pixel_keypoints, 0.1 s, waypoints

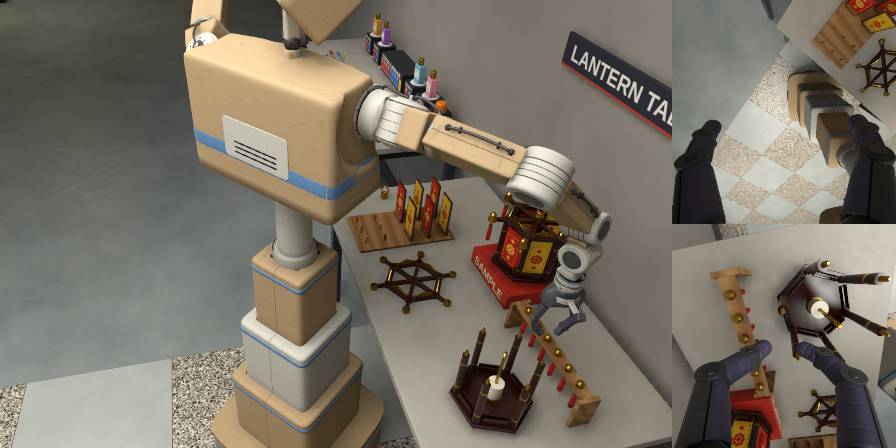R 496 246 1257, -3 79 61, -100 0 -4, 25, tips 0 -21 146, 0 20 147. L -124 -463 1654, -3 79 62, 80 38 -45, 126, tips 0 75 146, 0 -74 147. Base. Camera 1231, 2 -79 -62

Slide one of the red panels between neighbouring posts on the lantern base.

R727583493721641490704636497i500501500 L458214500477282500441264500 B500500500
